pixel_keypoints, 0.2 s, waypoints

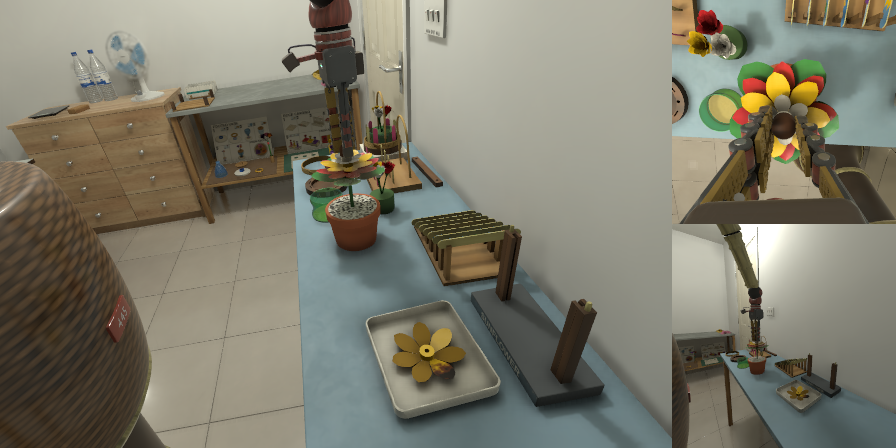R 19 -159 724, 12 84 53, 22 50 -84, 24. Camera 489, -12 -84 -54

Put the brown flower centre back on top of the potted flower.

R501296508506384502510393512
